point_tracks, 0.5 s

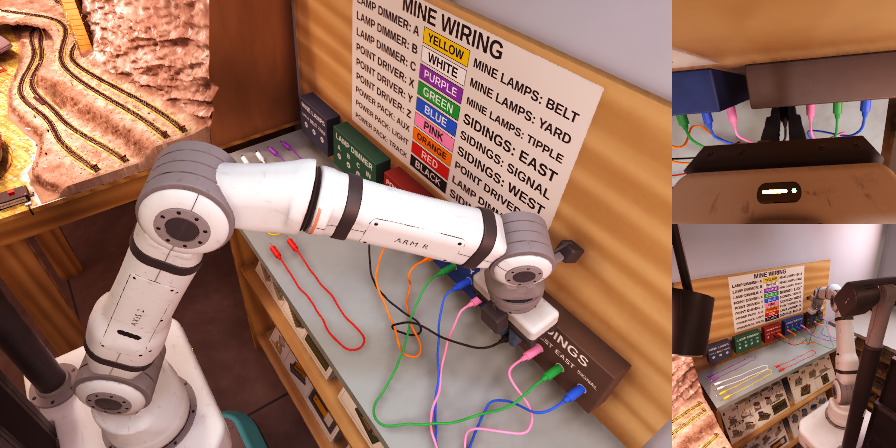R 263 164 744, 23 61 76, 52 59 -62, 11. Camera 727, -2 -72 -69
0: (513.3, 292.2, 0.653)
1: (502.2, 324.7, 0.754)
2: (517.3, 339.5, 0.734)

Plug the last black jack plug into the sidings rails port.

0: (518.6, 289.0, 0.657)
1: (509.7, 324.0, 0.754)
2: (519.6, 333.5, 0.742)
